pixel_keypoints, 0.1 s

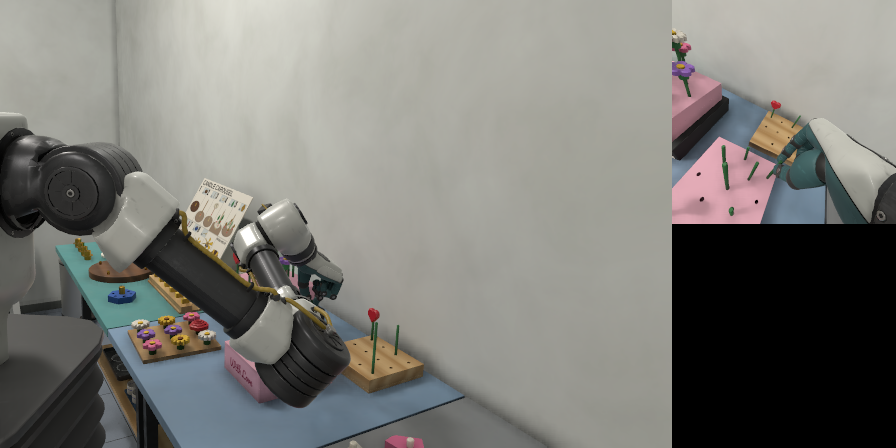R -49 156 1135, -19 89 42, 83 -9 55, 0, tips 15 39 125, 16 56 126, 7 44 68, -10 41 61, -22 40 55. Base. Camera 587, 5 -97 -22

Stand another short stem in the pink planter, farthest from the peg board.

R472546483457625483465623484t501505499i500496499m500500500r500500500l501499501 B500500500
